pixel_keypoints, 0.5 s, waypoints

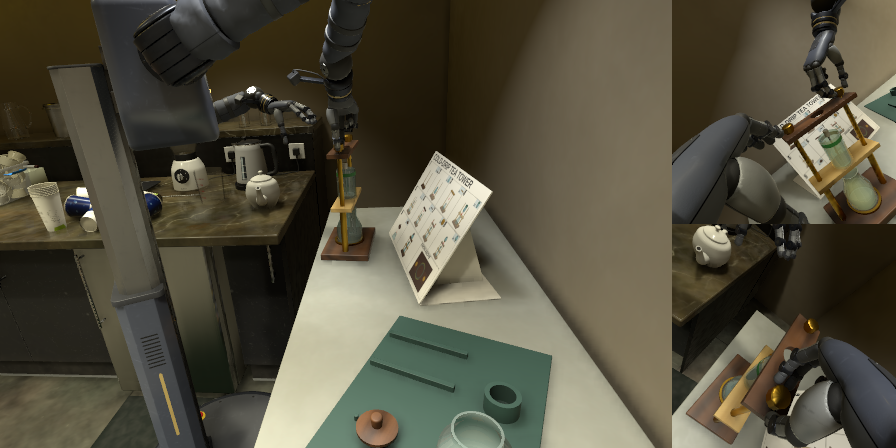R 6 -212 1052, 6 94 35, 8 -35 93, 32, tips 15 23 125, 24 70 125, 7 70 125, -10 40 66, -21 39 59. L -126 -298 1279, 45 89 -8, -71 40 58, 96, tips 15 12 123, 21 -106 124, 4 -106 125, -13 -107 122, -28 -104 102. Camera 1383, -7 -93 -37

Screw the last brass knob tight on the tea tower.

R498308501505380506499378497t500500500i500501500m500500500r500500500l500500499 L444312500
